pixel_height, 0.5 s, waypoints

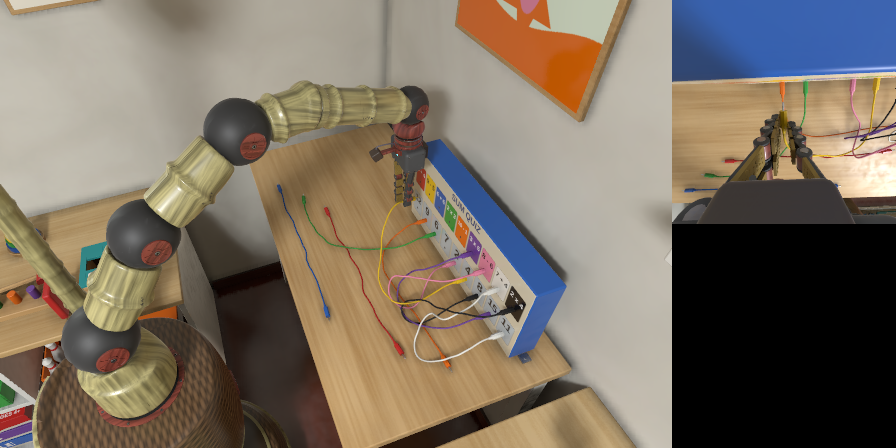R 135 824 869, 2 100 1, 32 0 -95, 11. Camera 989, -4 72 69, 100 6 0

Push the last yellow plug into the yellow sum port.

R411195163501499499489
